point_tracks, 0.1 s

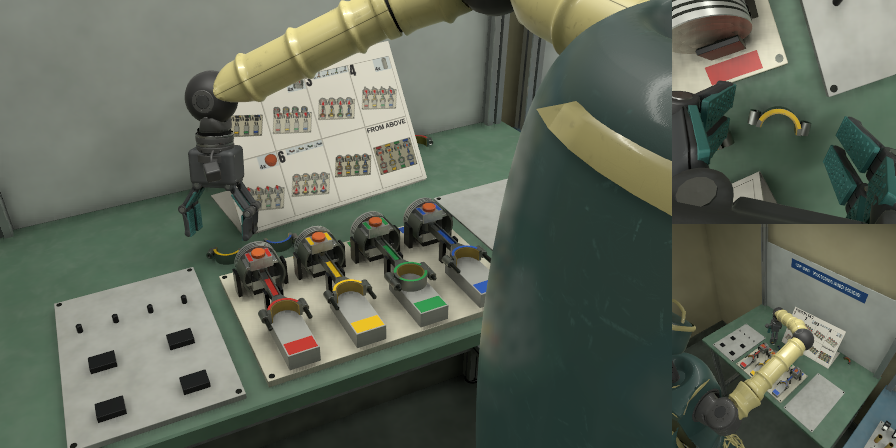R -201 9 1180, 1 94 34, -98 -6 21, 92. Base. Camera 675, -5 -85 -52
0: (215.6, 162.1, 1.138)
1: (250.8, 230.5, 1.168)
2: (191.0, 226.2, 1.191)
base: (0.000, 0.000, 0.000)

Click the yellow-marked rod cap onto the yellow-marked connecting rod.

0: (216.7, 166.2, 1.141)
1: (251.5, 234.4, 1.172)
2: (191.7, 229.7, 1.195)
